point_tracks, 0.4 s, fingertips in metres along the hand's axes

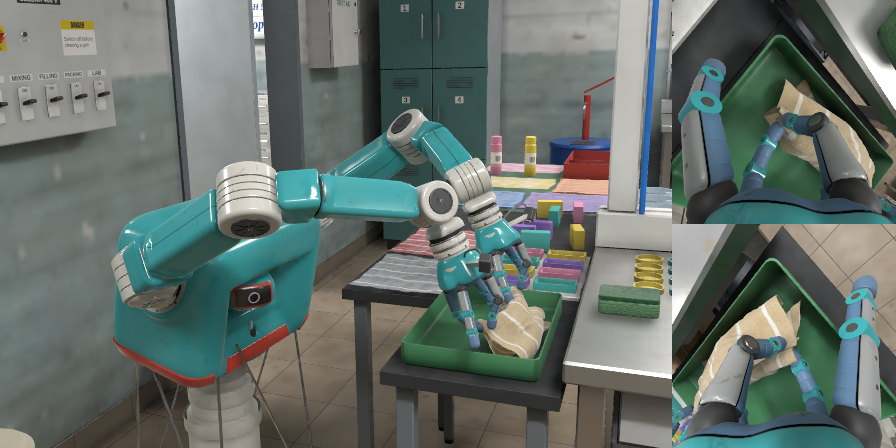R 241 161 1165, 43 90 5, -81 36 46, 0, tips 0 -6 121, 83 0 119, 0 8 121, -75 0 122. L 336 114 1347, 43 90 4, 80 -36 -47, 0, tips 0 5 122, 75 0 122, 0 -8 122, -75 0 122. Base. Camera 509, -3 -97 -24
0: (454.1, 256.3, 1.159)
1: (491.5, 321.8, 1.160)
2: (480.0, 325.6, 1.169)
3 thumb: (0.000, -0.006, 0.121)
4 index: (0.083, 0.000, 0.119)
5 middle: (0.000, 0.008, 0.121)
6 ring: (-0.075, 0.000, 0.122)
10: (488.9, 225.9, 1.342)
11: (521.1, 282.6, 1.342)
12: (511.2, 286.0, 1.351)
13 thumb: (0.000, 0.005, 0.122)
14 index: (0.075, 0.000, 0.122)
15 middle: (0.000, -0.008, 0.122)
16 ring: (-0.075, 0.000, 0.122)
base: (0.000, 0.000, 0.000)

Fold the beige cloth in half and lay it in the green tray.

0: (442.7, 264.8, 1.171)
1: (478.6, 330.0, 1.173)
2: (467.5, 333.4, 1.182)
3 thumb: (0.000, 0.011, 0.109)
4 index: (0.084, 0.000, 0.118)
5 middle: (0.000, -0.017, 0.101)
6 ring: (-0.076, 0.000, 0.122)
10: (479.3, 233.0, 1.355)
11: (510.3, 289.5, 1.356)
12: (500.5, 292.7, 1.366)
13 thumb: (0.000, -0.014, 0.108)
14 index: (0.076, 0.000, 0.122)
15 middle: (0.000, 0.019, 0.100)
16 ring: (-0.076, 0.000, 0.122)
